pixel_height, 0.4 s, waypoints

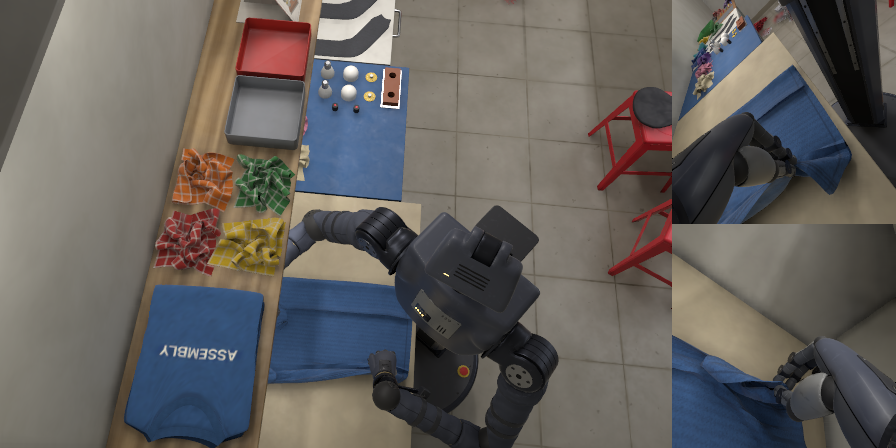R -255 1673 293, -4 98 -18, -19 -19 -96, 0, tips 15 43 121, 22 57 125, 4 58 124, -13 53 122, -28 55 110. L 171 1697 262, -1 100 -3, -7 -3 -100, 0, tips 14 -41 126, 22 -51 126, 4 -50 127, -13 -47 122, -28 -49 109. Base. Camera 1784, 1 92 39, 100 -1 0

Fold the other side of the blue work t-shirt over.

R242341108493500501500t502512495i499489496m501498499r500501500l500501500 L385363085500500500500t504472488i498515493m501509495r500500500l500499500 B501500500
